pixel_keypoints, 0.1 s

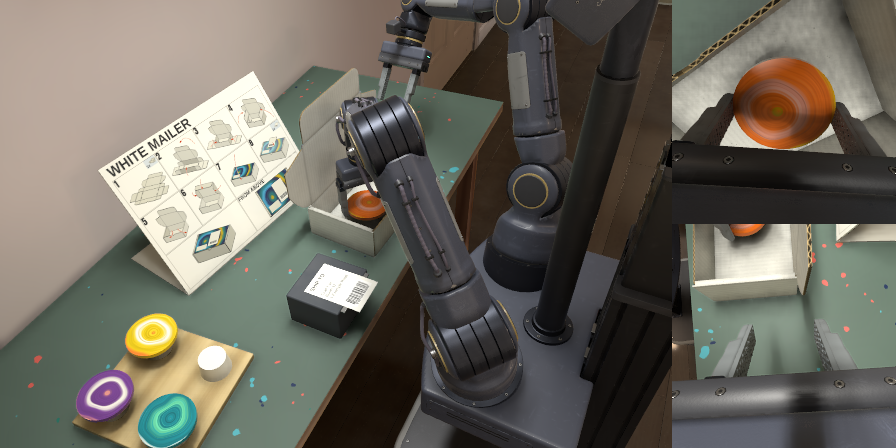R 137 -298 1342, -25 95 21, -84 -32 44, 57. L 68 -46 1251, 9 73 68, -93 30 -20, 92. Base. Camera 872, -9 -73 -68

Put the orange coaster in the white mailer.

R570234500 L528416513508490513552469512
